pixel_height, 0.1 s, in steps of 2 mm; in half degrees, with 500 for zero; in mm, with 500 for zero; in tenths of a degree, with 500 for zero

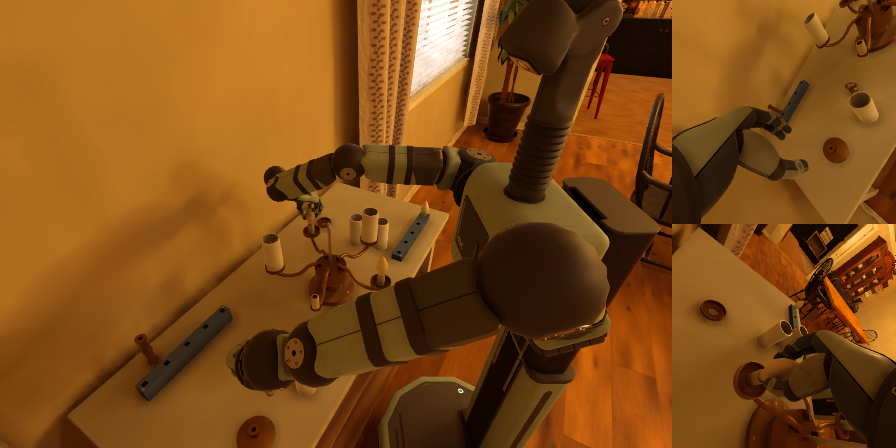R -102 677 959, 2 100 1, 90 -2 44, 24, tips 13 20 104, 20 56 105, 5 58 105, -8 36 47. L -139 553 314, 1 100 -1, 69 -2 -72, 42, tips 13 -12 104, 20 -66 106, 5 -67 106, -8 -34 55. Base. Camera 1642, -1 60 80, 100 2 0

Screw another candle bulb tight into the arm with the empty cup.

R309214483499552499485t502520494i499491498m500490496r500500500 L259377545500500500501t500500500i500500500m500500500r500500500 B500500500
